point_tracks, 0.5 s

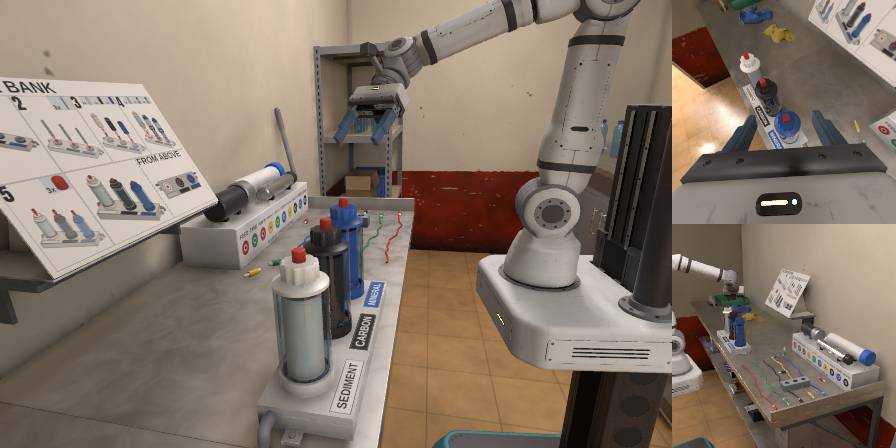R 42 -168 746, -45 82 -34, -76 -16 63, 79. Base. Camera 413, -3 -95 -30
0: (382.1, 92.3, 0.787)
1: (378.0, 136.4, 0.715)
2: (337.0, 135.7, 0.777)
base: (0.000, 0.000, 0.000)

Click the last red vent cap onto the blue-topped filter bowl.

done
